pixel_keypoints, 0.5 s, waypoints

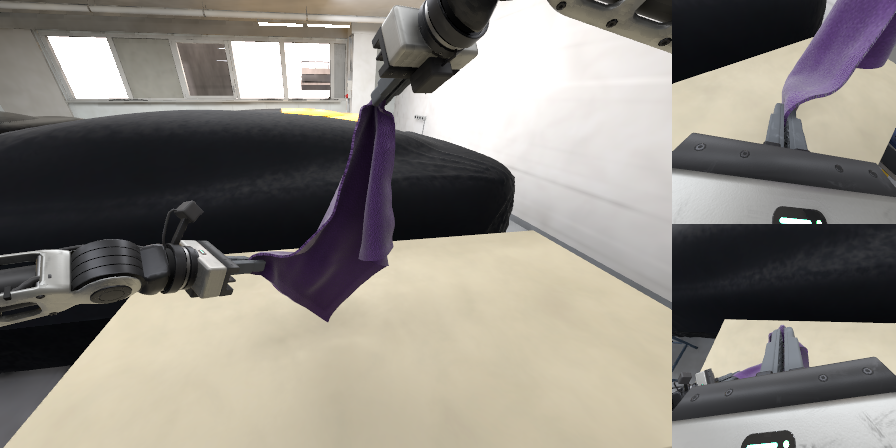R 72 -201 370, -35 9 93, 91 -20 36, 4. L -153 77 453, 57 10 81, 76 32 -57, 3. Base. Head -12 29. Camera 738, 0 -88 -48

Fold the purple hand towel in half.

R639269500561359485571357486 L311528407393558409390550408 B500500500 E501502
